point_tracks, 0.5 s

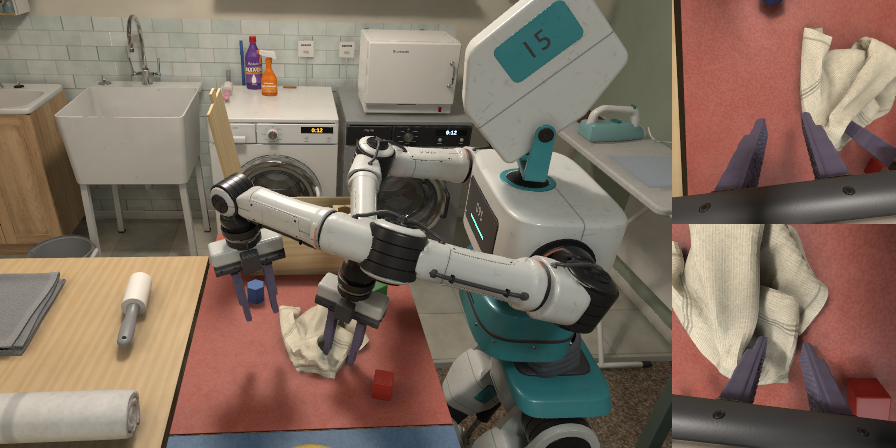R 8 259 1052, -16 83 54, 90 34 -26, 42. L -147 167 1026, 10 84 54, 94 -26 23, 42. Base. Camera 773, 3 -87 -50
0: (349.0, 307.4, 0.988)
1: (325.0, 345.3, 1.061)
2: (352.9, 357.8, 1.044)
10: (248.1, 259.1, 0.961)
11: (275.1, 303.3, 1.033)
12: (244.4, 312.8, 1.019)
base: (0.000, 0.000, 0.000)

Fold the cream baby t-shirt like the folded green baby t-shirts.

0: (348.3, 311.6, 0.992)
1: (324.6, 348.8, 1.065)
2: (352.3, 361.3, 1.049)
